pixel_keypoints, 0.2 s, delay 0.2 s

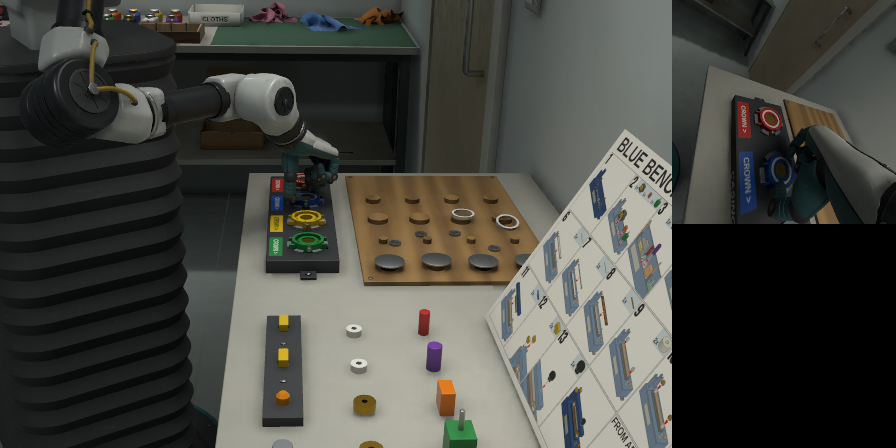R -49 -43 1441, 4 93 36, 57 -32 76, 21, tips 17 21 107, 17 71 107, 6 43 69, -10 41 61, -21 40 55. Base. Camera 551, 2 -92 -39

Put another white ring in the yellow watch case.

R473345495468454495486443496t500498500i500502500m500500504r500500502l500500502 B500500500
